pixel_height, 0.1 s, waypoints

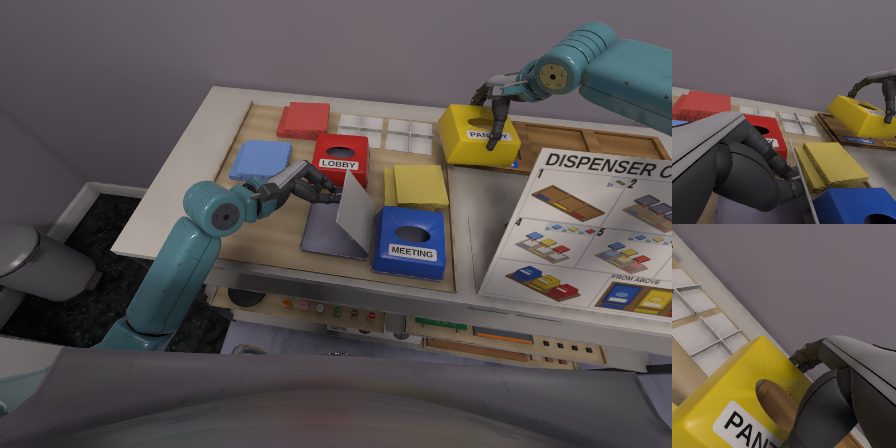R 323 412 500, 0 100 -1, 4 1 100, 96, tips 16 -24 116, 21 113 120, 4 114 120. L -1 429 318, 84 54 -5, -4 -3 -100, 0, tips 15 -39 124, 16 -52 126, 6 -45 63. Base. Camera 565, 0 86 51, 100 0 0

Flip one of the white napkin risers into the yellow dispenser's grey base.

R481123154t499501500i500492503m500498500 L313194126501500502500t501492497i501508497m500500500 B500500500
